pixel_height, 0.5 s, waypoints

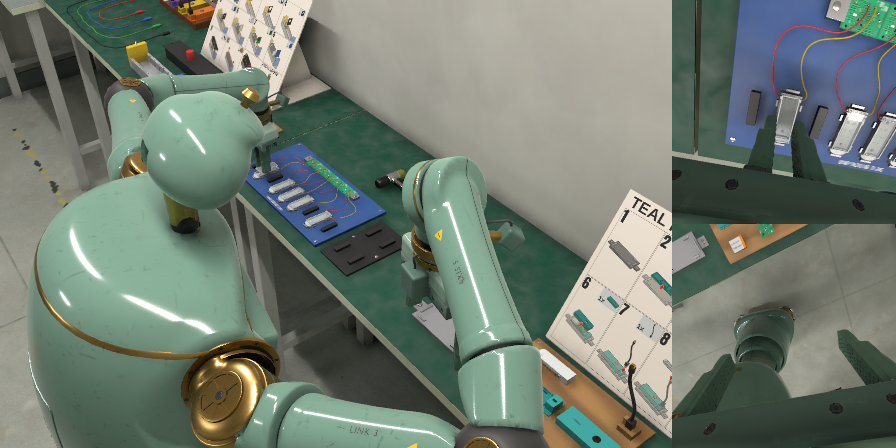R 97 712 669, 0 100 0, 40 0 -91, 110. L -212 1008 1474, 2 100 1, 57 0 -82, 17. Base. Camera 1041, -3 63 78, 100 4 0

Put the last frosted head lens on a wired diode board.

R436326329 L262166029496500501497 B500500500
